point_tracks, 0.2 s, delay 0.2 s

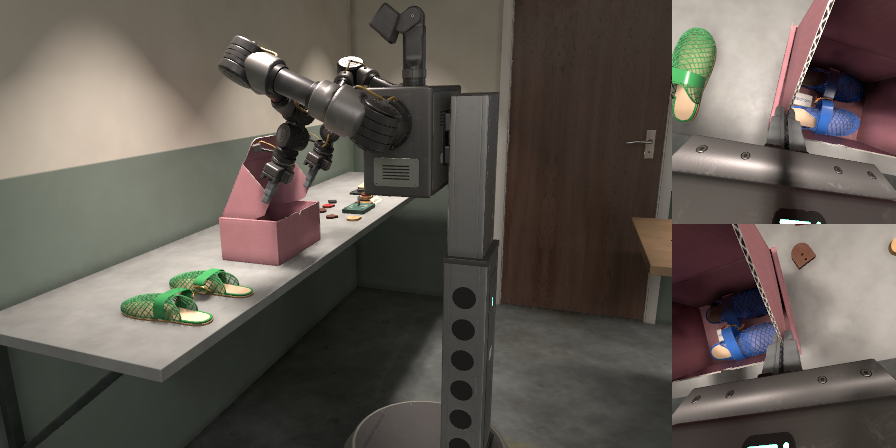R -98 -140 1864, -40 83 39, 42 -21 88, 2. L -208 -77 1618, -40 83 40, 37 -25 90, 2. Base. Camera 522, -3 -97 -24
0: (320.3, 152.3, 1.817)
1: (305.3, 183.1, 1.854)
2: (308.3, 182.2, 1.874)
10: (280.3, 163.0, 1.570)
11: (267.7, 196.8, 1.628)
12: (264.2, 198.4, 1.608)
base: (0.000, 0.000, 0.000)

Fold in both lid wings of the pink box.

0: (321.4, 154.4, 1.816)
1: (306.2, 184.8, 1.856)
2: (308.9, 183.9, 1.874)
10: (282.2, 165.9, 1.569)
11: (268.6, 199.3, 1.626)
12: (265.4, 200.7, 1.608)
